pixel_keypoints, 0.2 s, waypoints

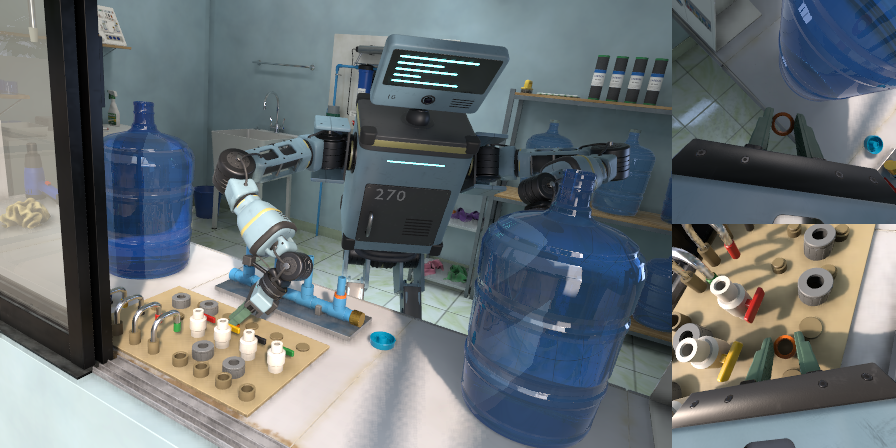R -251 235 1158, -74 65 19, 0 -28 96, 30. L 483 117 1116, -6 97 -22, -99 -8 -11, 30. Base. Camera 608, 10 -95 -29

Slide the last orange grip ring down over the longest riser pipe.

R432595499396644511398637488 L701499500699572501706573499 B500500500
